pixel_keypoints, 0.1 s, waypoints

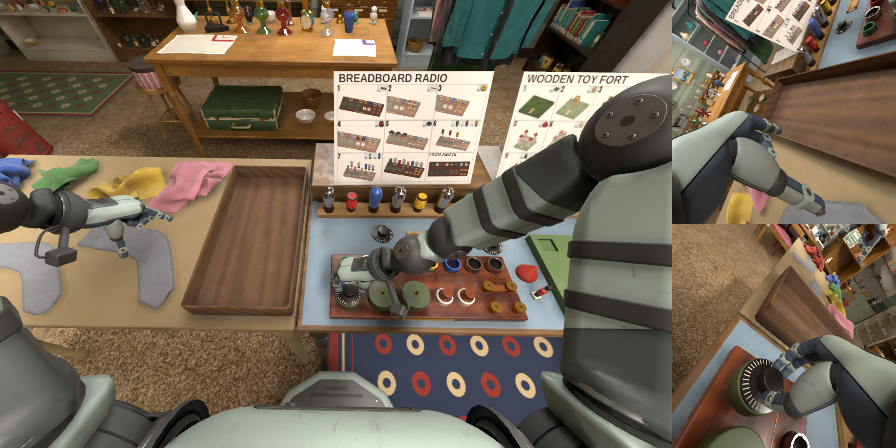R 32 147 588, -3 60 80, -96 -23 14, 26, tips 11 20 104, 21 59 106, 5 57 106, -9 36 47. L -373 21 503, 0 59 81, -52 69 -51, 61, tips 12 11 103, 13 -89 104, 5 -36 62, -9 -34 55. Base. Camera 1396, 1 -59 -81

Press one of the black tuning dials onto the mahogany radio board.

R528542479533587482510578484t501500500i500502500m500501500r500500500 L267452499292539497331493502t500500500i500499500m500500500r500500500 B500500500
